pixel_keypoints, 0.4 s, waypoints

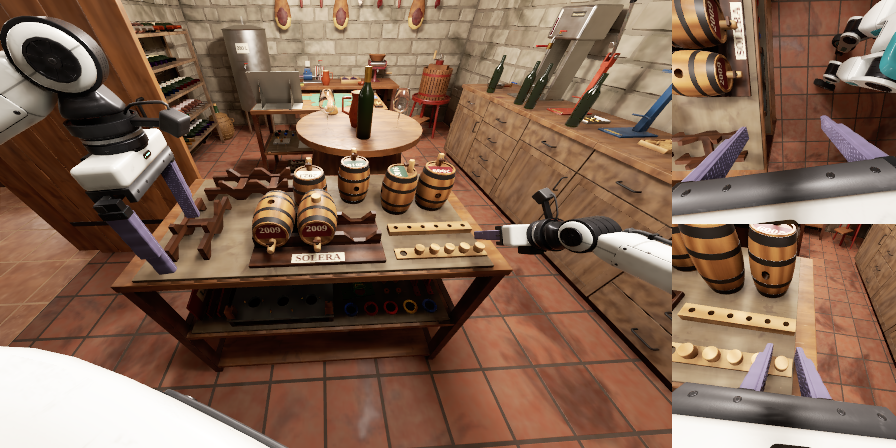R 445 32 662, -4 5 100, 100 -4 4, 38. L -281 21 402, 0 74 67, 18 66 -73, 128. Base. Head 20 42. Camera 556, 0 -74 -67

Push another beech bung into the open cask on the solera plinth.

R674532551 L306428501
